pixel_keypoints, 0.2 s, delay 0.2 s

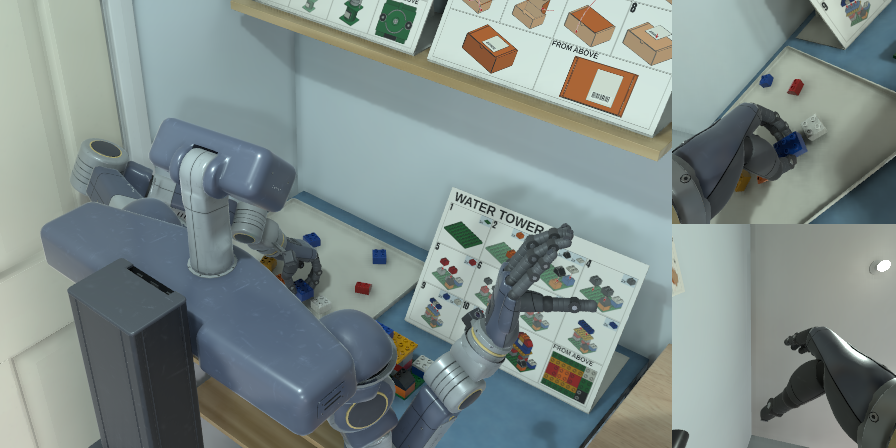R 313 60 1126, 91 -29 -30, -40 -83 -39, 96, tips 15 -12 123, 21 106 124, 4 106 125, -13 107 122, -28 104 102. L -75 134 1862, -1 82 58, -79 35 -50, 25, tips 15 -27 124, 25 -67 125, 7 -68 125, -9 -41 57, -21 -40 52. Base. Camera 1229, 1 -82 -58

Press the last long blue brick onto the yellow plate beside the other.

R649605500t500500500i500500500r500500500 L476496463471570466482562462t505464484i497519493m498519492r499497499l500498498 B500500500
